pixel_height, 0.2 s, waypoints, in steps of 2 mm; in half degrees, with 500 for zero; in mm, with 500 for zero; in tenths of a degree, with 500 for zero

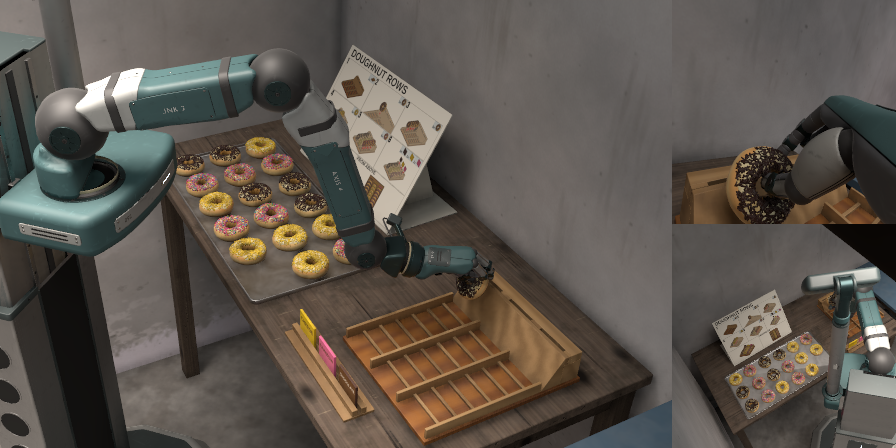R 278 1005 1275, 61 72 32, 78 -48 -40, 11, tips 15 29 124, 16 66 125, 6 45 64. Base. Camera 1903, 1 57 82, 100 -1 0

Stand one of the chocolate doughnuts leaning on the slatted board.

R479281442498499500489t501507499i501494499m500500500 B500500500
